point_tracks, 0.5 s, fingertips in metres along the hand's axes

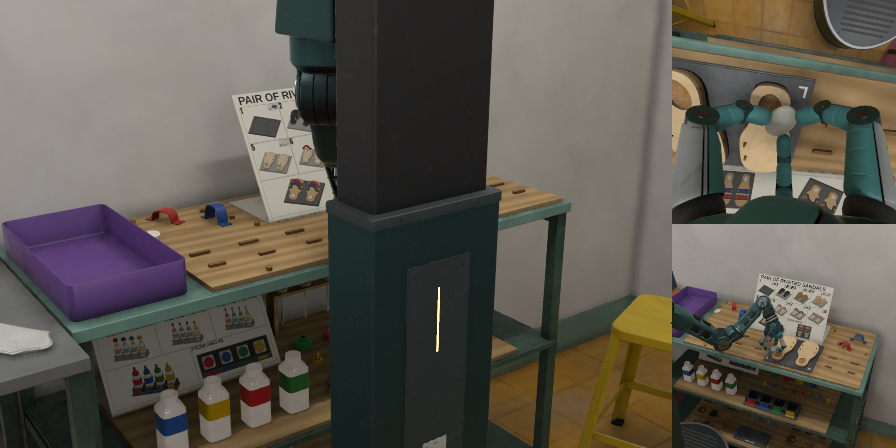R 154 -51 1896, 1 95 32, -97 8 -21, 31, tips 0 -24 136, 20 12 137, -21 12 136. Base. Camera 636, -1 -95 -32
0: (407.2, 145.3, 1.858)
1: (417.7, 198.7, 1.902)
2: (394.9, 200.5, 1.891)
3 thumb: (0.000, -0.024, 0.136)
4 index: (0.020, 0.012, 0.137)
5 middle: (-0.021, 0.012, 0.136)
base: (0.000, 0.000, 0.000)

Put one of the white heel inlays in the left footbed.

0: (411.6, 151.3, 1.874)
1: (416.8, 203.2, 1.924)
2: (404.9, 206.7, 1.901)
3 thumb: (0.000, -0.018, 0.133)
4 index: (0.015, 0.008, 0.134)
5 middle: (-0.015, 0.006, 0.132)
